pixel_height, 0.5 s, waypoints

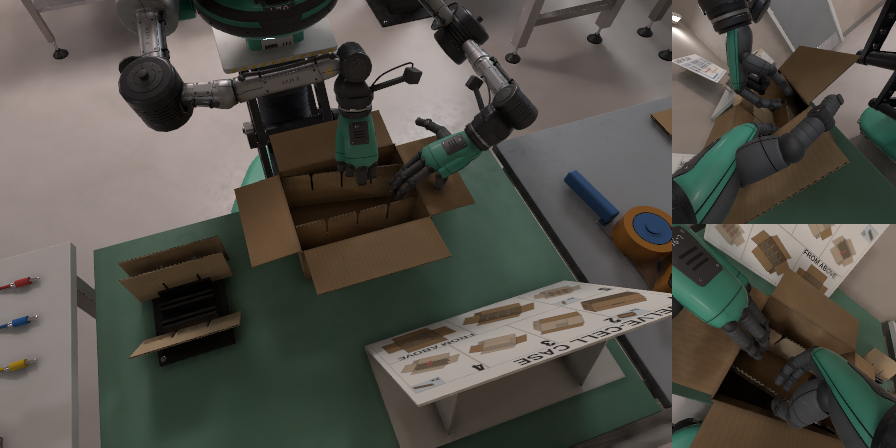R 44 696 561, -3 96 27, 12 27 -95, 17, tips 15 30 124, 24 62 125, 6 63 126, -10 40 67, -21 39 60. L 177 732 551, -13 99 -4, 95 14 29, 66, tips 115 -41 51, 23 -120 117, 4 -123 122, -14 -121 116, -17 -40 55. Base. Camera 812, -1 85 52, 100 1 0

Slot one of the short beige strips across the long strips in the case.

R361172098492500499500t500501500i500500500r500500500l500500500 L425180080500500500501t500500500i500500500m500500500r500500500l500500500 B500500500
